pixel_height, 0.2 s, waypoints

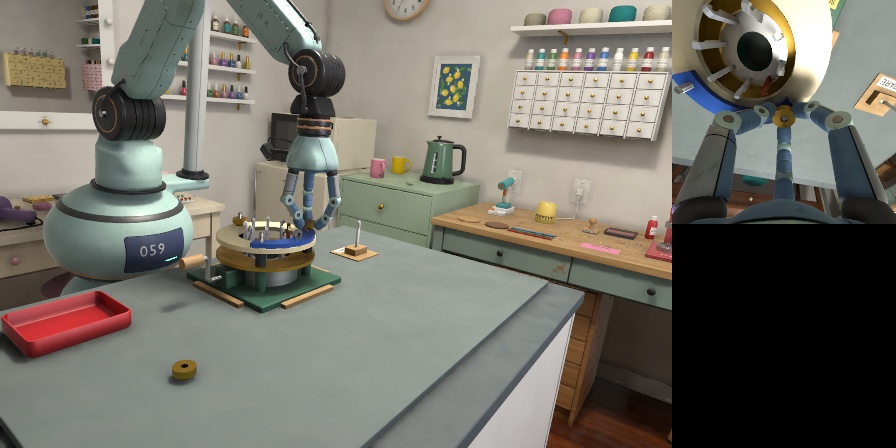R -34 205 811, 0 100 -1, 78 0 62, 21, tips 0 -19 147, 17 9 147, -16 9 147. Base. Camera 334, 2 25 97, 100 -7 0

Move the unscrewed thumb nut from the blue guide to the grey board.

R308219129500462500485t500509496i488492493m512492494 B500500500
